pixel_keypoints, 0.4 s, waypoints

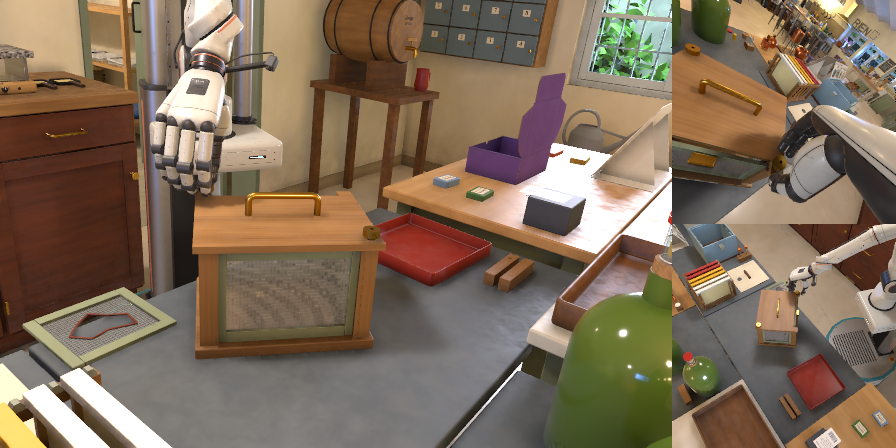R -238 -82 1023, -8 91 40, -9 39 -92, 42, tips 21 35 177, 30 98 178, 6 98 178, -18 99 173, -39 102 155. Base. Camera 1282, 8 -92 -38

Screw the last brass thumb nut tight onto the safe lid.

R369335501368425495373439504t500500500m500500500r500499500 B500500500
